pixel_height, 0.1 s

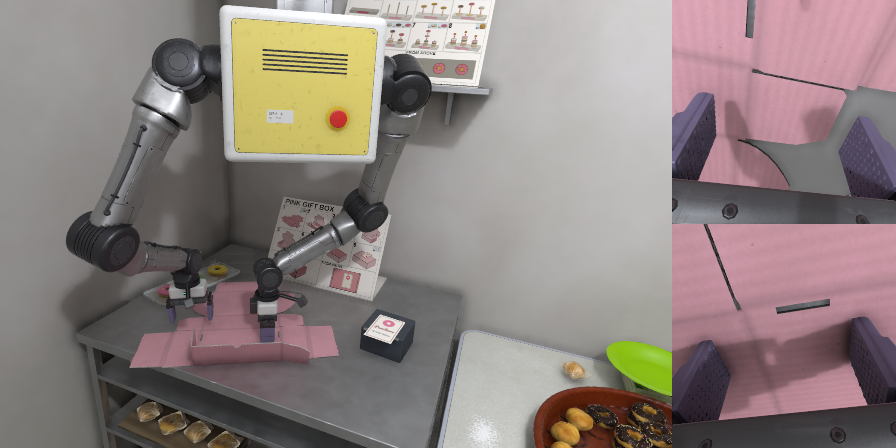R -161 707 1047, 0 100 0, 16 0 -99, 91. L -381 685 1060, 6 100 1, -99 6 -16, 94. Base. Camera 722, 2 34 94, 100 -5 0

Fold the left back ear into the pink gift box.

R268331004500499500501 L191314036500500500500
